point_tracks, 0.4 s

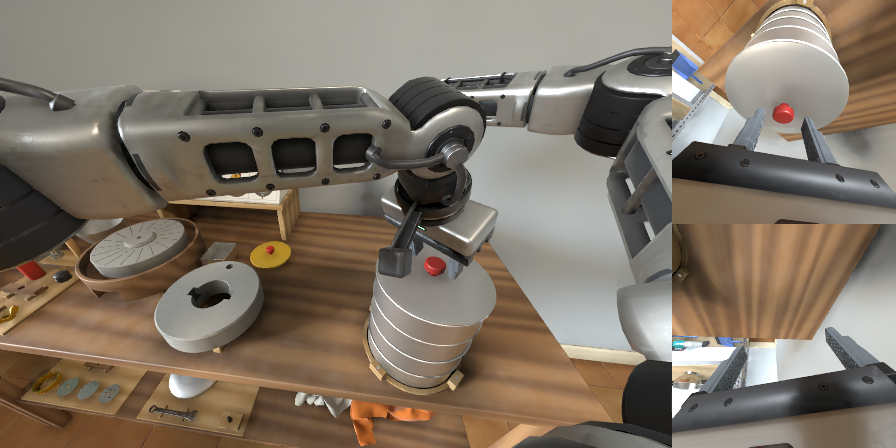R 225 -90 557, 42 68 60, -27 -54 80, 110. L 144 49 331, 35 59 73, -62 -44 65, 52. Base. Camera 453, 0 -83 -56
0: (416.5, 143.0, 0.485)
1: (443.6, 198.6, 0.506)
2: (412.2, 176.4, 0.609)
10: (430.8, 202.4, 0.243)
11: (413.2, 244.1, 0.354)
12: (457.8, 270.5, 0.308)
base: (0.000, 0.000, 0.000)

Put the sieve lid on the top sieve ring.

0: (416.4, 142.9, 0.484)
1: (443.7, 198.5, 0.505)
2: (412.2, 176.3, 0.609)
10: (378.4, 185.4, 0.192)
11: (361.7, 230.3, 0.322)
12: (448.3, 287.5, 0.237)
